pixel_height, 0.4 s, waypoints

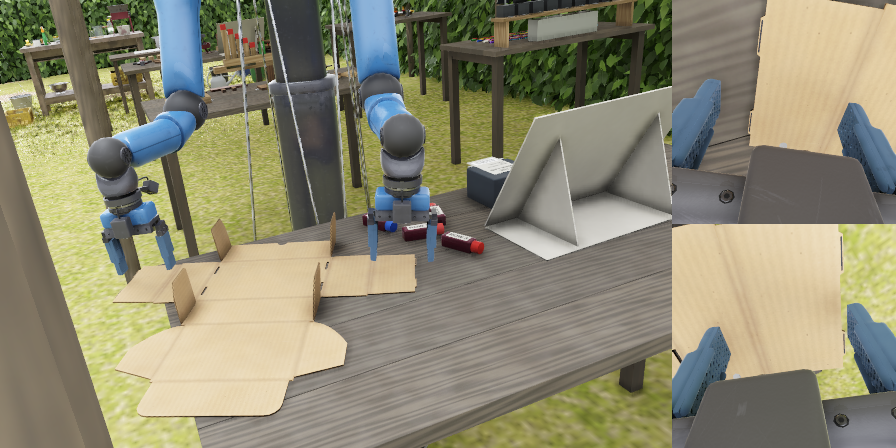R -434 492 1058, 7 100 -1, -99 7 12, 94. L 71 491 999, -7 100 1, -99 -7 11, 94. Base. Camera 536, -4 39 92, 99 11 0

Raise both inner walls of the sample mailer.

R142267038500499501500 L397254040 B500500500
